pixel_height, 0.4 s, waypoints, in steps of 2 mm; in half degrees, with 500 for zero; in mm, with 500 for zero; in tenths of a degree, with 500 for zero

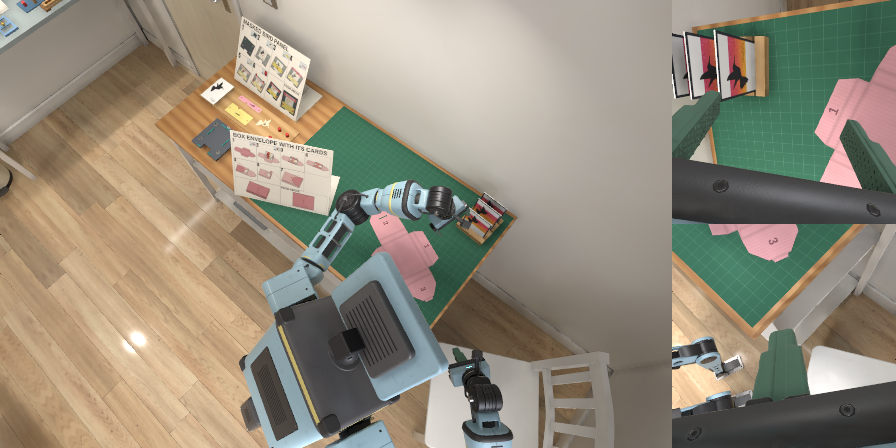R 299 1399 157, -14 74 66, 98 -1 22, 0. L 317 1317 569, 38 92 4, -80 35 -49, 103. Base. Camera 2399, -6 91 40, 100 6 0

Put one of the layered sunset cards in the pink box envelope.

L454221522539527512505 B500500500
